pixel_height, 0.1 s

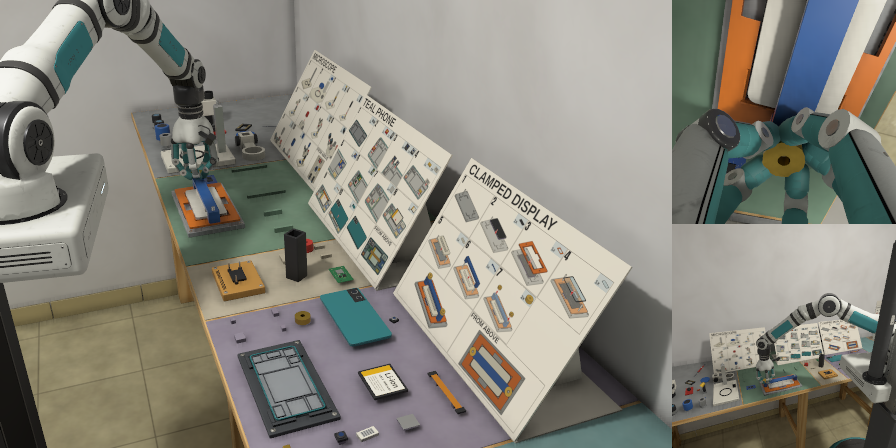R -356 685 1622, 0 100 0, -95 0 31, 21, tips 0 -17 145, 13 -10 145, 16 10 145, -2 20 145, -20 1 145. Base. Camera 747, 0 46 89, 100 1 0

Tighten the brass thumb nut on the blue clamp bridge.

R196171063500547500496t500526481i471519473m468478471r509460470l540498471 B500500500
